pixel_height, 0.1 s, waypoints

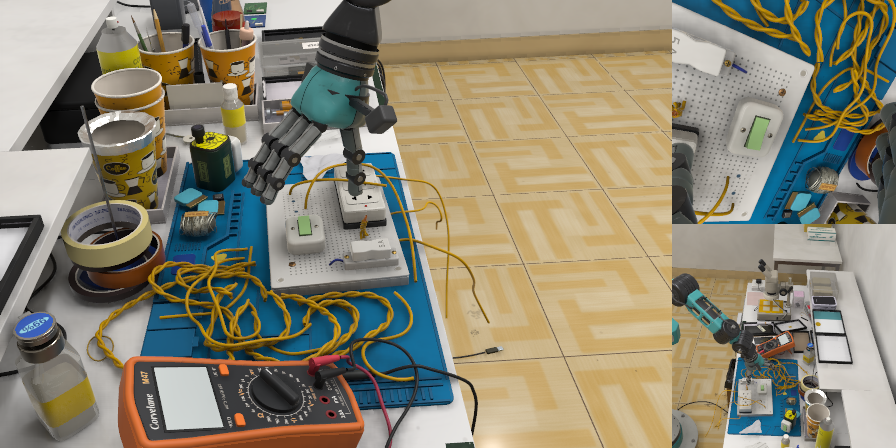R -40 393 626, -30 93 -20, -77 -36 -52, 106, tips 0 -64 122, 19 62 123, 0 62 123, -19 62 123. Camera 500, -2 58 81, 100 3 0

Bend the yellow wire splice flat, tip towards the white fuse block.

R308185102500500501500t500500500i500500500m500500500r500500500
